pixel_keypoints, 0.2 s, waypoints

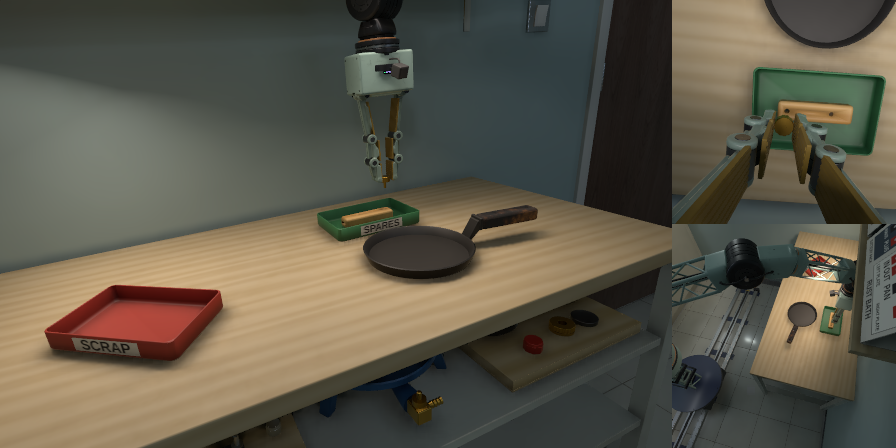R 107 -121 875, 10 94 33, -94 20 -29, 22. Camera 1115, -8 -94 -34

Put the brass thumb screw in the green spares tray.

R542339507550420505536422511
